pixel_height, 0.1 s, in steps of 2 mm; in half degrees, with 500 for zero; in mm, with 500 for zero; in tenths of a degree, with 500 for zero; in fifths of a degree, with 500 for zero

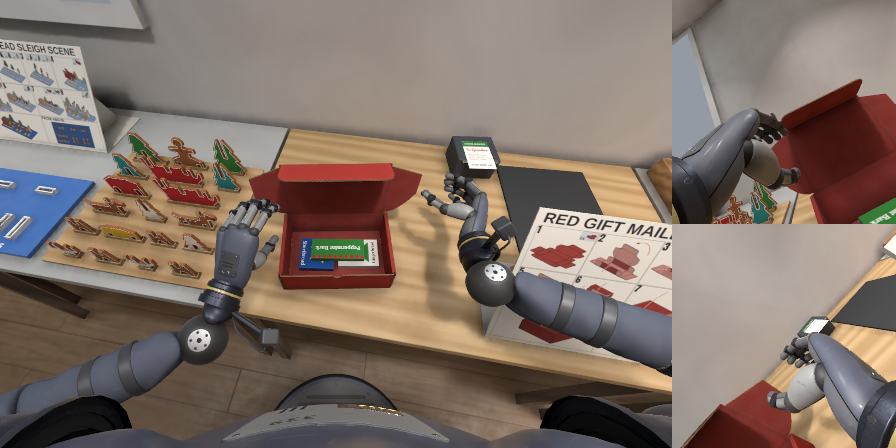R 216 448 401, -59 14 79, 80 0 60, 55, tips 15 12 124, 21 82 125, 4 82 126, -13 82 122, -27 85 109. L -121 452 309, 32 43 85, -6 90 -43, 55, tips 15 -12 124, 21 -82 125, 4 -82 126, -12 -82 121, -28 -84 109. Base. Head 0 56. Camera 1449, 0 82 57, 100 0 0

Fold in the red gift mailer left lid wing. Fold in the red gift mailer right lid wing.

R439186500500500500499t500500500i500500500m500499500r500500500l499500500 L264223499501518494500t500500500i500500500m500500500r500500500l500500500 B500500500
